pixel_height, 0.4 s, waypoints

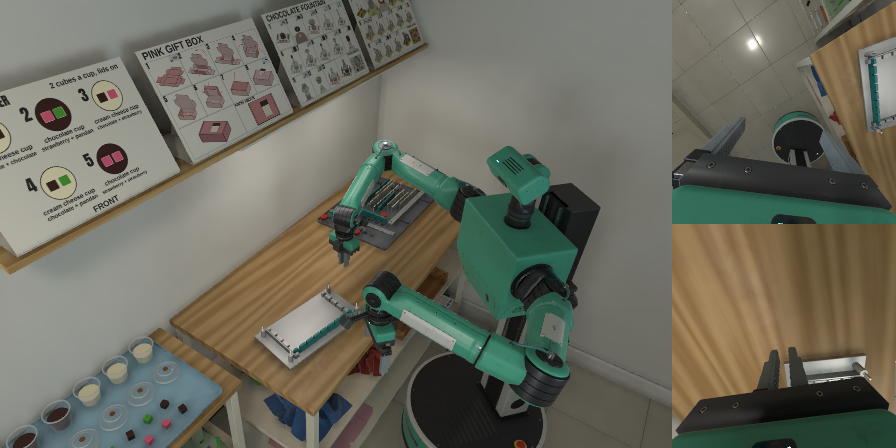R 55 1224 1438, 1 100 0, 74 -1 -67, 14. L 124 1010 844, 0 100 0, -25 0 97, 110. Base. Camera 1329, 1 59 81, 100 -2 0

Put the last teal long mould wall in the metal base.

R351238105500496500500 L375349320500500500500 B500500500
